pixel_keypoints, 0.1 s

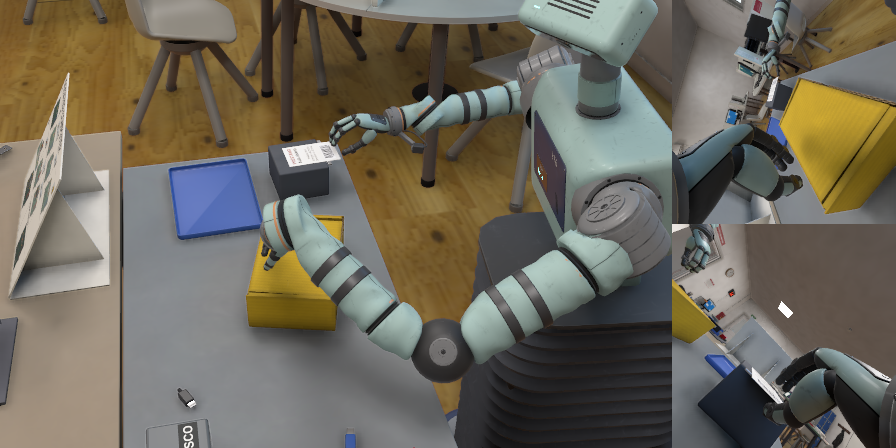R 10 -171 1752, -74 63 23, -62 -50 -60, 26, tips 13 20 105, 17 59 106, 3 59 106. L -114 59 1368, -37 68 64, -7 66 -75, 16, tips 13 -25 104, 18 -54 105, 4 -54 105. Base. Camera 1025, 0 -79 -61

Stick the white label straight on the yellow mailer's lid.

R538329498506393500491374497t500499500i500499500m500500500 L456478500432563499434538501t500500500i500500500m500500500 B500500500
